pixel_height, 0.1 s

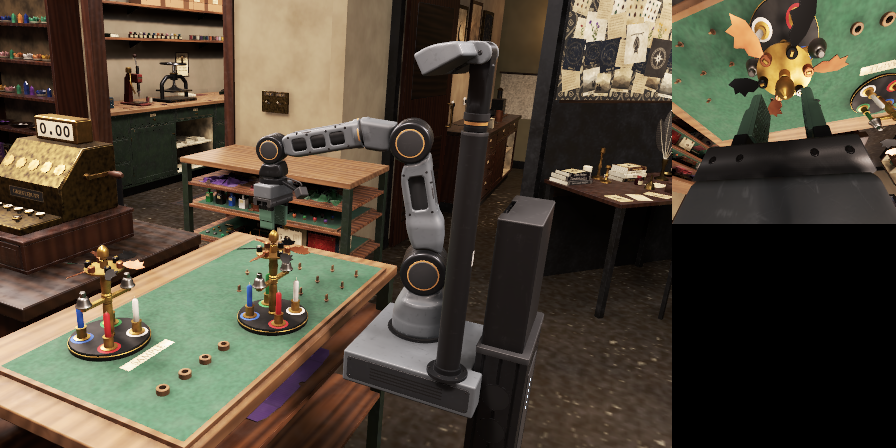R -140 445 1385, 1 100 -2, -52 -1 -86, 41. Base. Camera 731, 1 30 95, 100 -4 0

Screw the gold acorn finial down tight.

R272222283502487502500 B500500500
